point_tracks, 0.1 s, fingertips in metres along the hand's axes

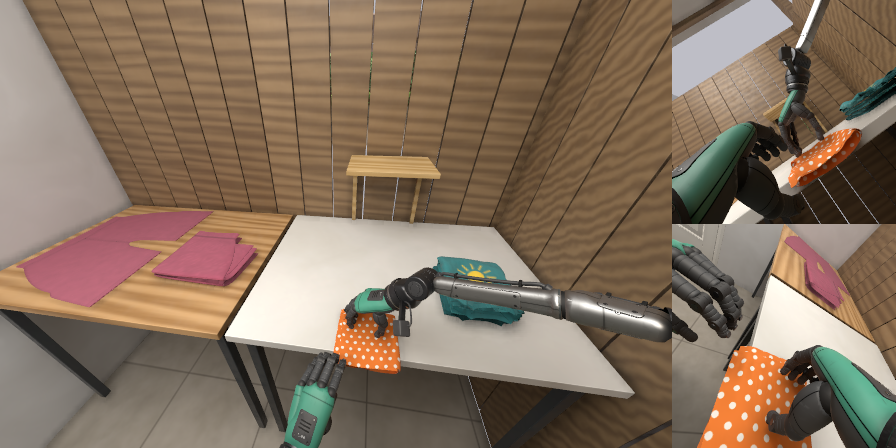R 78 272 581, 1 86 51, -90 -21 38, 53, tips 15 17 124, 21 86 126, 4 86 126, -13 86 121, -28 90 109. L 1 340 487, 33 5 94, -20 98 2, 62, tips 15 -8 125, 21 -85 125, 4 -85 125, -13 -86 122, -28 -88 109. Base. Camera 1369, -1 -85 -52
0: (368.1, 295.7, 0.520)
1: (379.0, 333.4, 0.567)
2: (352.1, 322.3, 0.595)
3 thumb: (0.015, 0.017, 0.124)
4 index: (0.021, 0.086, 0.126)
5 middle: (0.004, 0.086, 0.126)
6 ring: (-0.013, 0.086, 0.121)
7 little: (-0.028, 0.090, 0.109)
10: (311.9, 422.5, 0.374)
11: (331.7, 397.1, 0.488)
12: (339.3, 360.8, 0.487)
13 thumb: (0.015, -0.008, 0.125)
14 index: (0.021, -0.085, 0.125)
15 middle: (0.004, -0.085, 0.125)
16 ring: (-0.013, -0.086, 0.122)
17 little: (-0.028, -0.088, 0.109)
base: (0.000, 0.000, 0.000)

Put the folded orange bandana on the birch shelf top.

0: (361.7, 296.4, 0.518)
1: (373.9, 332.7, 0.568)
2: (346.2, 324.1, 0.591)
10: (311.8, 422.6, 0.374)
11: (331.7, 397.1, 0.488)
12: (339.3, 360.9, 0.487)
14 index: (0.021, -0.086, 0.125)
